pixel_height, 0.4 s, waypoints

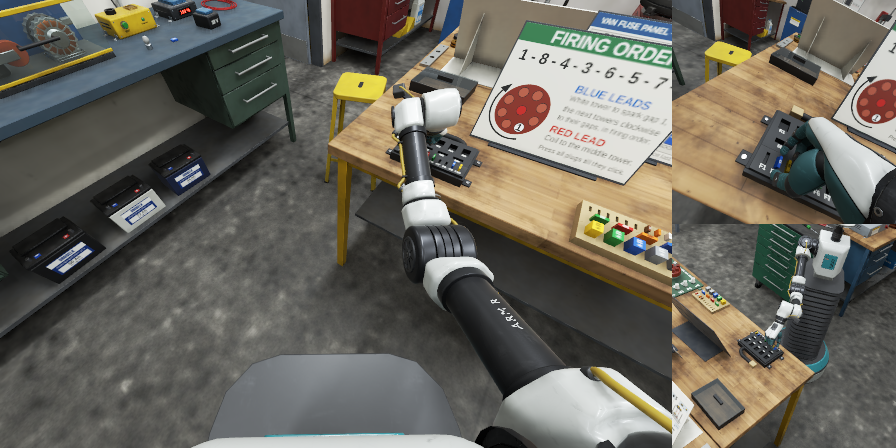R 220 482 630, -22 96 15, 57 0 82, 14, tips 15 26 124, 15 67 125, 6 43 74, -10 40 66, -22 39 59. Base. Camera 531, 0 81 59, 100 0 0

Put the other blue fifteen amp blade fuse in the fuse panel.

R411145048500500500486t500507500i501491500m500500500r500500500l500500500 B500500500
